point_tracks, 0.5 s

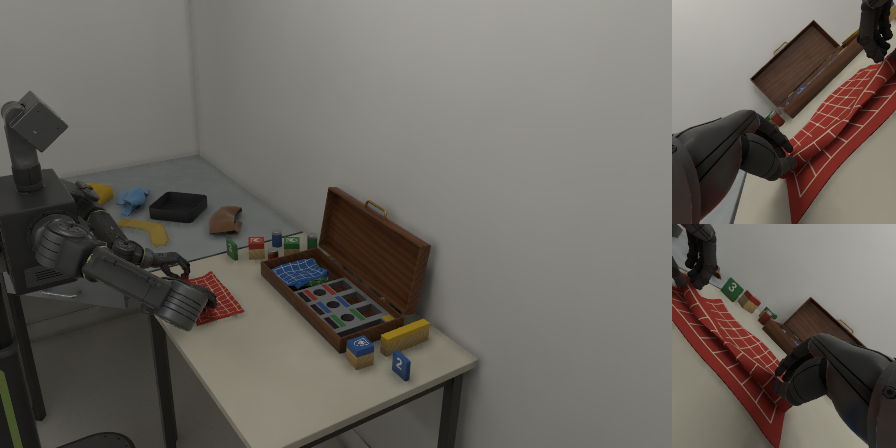R -383 243 1865, 32 63 70, 59 -72 38, 6, tips 13 32 103, 18 50 105, 3 51 105, -10 50 102, -23 51 92. L -486 169 2019, 46 73 51, -83 55 -4, 6, tips 13 -32 104, 17 -50 105, 3 -50 105, -10 -50 102, -23 -51 92. Base. Camera 1048, 2 -91 -42
0: (184.5, 282.6, 1.780)
1: (201.5, 309.2, 1.860)
2: (207.4, 302.5, 1.870)
3: (0.013, 0.032, 0.103)
4: (0.018, 0.050, 0.105)
5: (0.003, 0.051, 0.105)
6: (-0.010, 0.050, 0.102)
7: (-0.023, 0.051, 0.092)
10: (159.3, 249.3, 1.958)
11: (178.6, 278.3, 2.019)
12: (185.4, 273.8, 2.020)
13: (0.013, -0.032, 0.104)
14: (0.017, -0.050, 0.105)
15: (0.003, -0.050, 0.105)
16: (-0.010, -0.050, 0.102)
17: (-0.023, -0.051, 0.092)
base: (0.000, 0.000, 0.000)

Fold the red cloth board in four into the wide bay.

0: (184.0, 282.0, 1.779)
1: (199.3, 310.6, 1.855)
2: (208.6, 299.9, 1.871)
3: (0.013, 0.022, 0.104)
4: (0.018, 0.056, 0.105)
5: (0.003, 0.057, 0.105)
6: (-0.010, 0.057, 0.102)
7: (-0.023, 0.059, 0.092)
10: (158.7, 248.8, 1.956)
11: (176.1, 279.1, 2.016)
12: (186.7, 272.1, 2.018)
13: (0.013, -0.022, 0.105)
14: (0.017, -0.056, 0.106)
15: (0.003, -0.057, 0.106)
16: (-0.010, -0.057, 0.102)
17: (-0.023, -0.059, 0.092)
